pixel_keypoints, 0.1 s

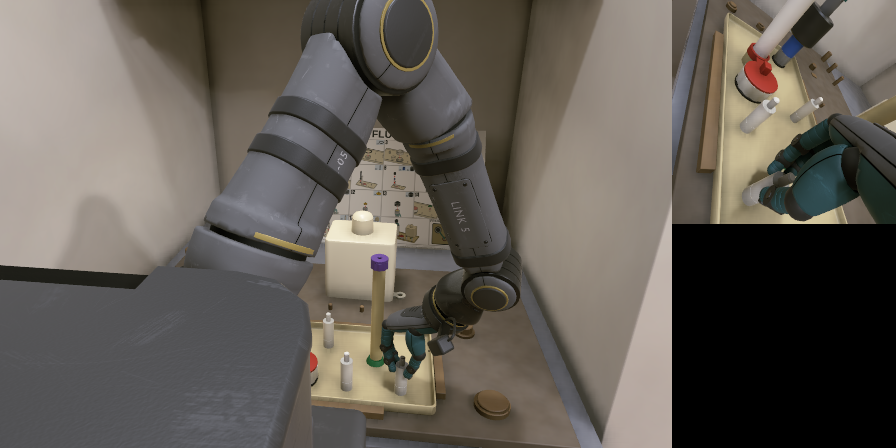R 93 205 700, -2 92 40, -69 -30 65, 11, tips 12 27 104, 18 50 106, 3 52 105. Base. Camera 541, 0 -92 -40

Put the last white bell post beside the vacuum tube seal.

R570605500569717505558706495t501506499i500496499m500497499 B500500500
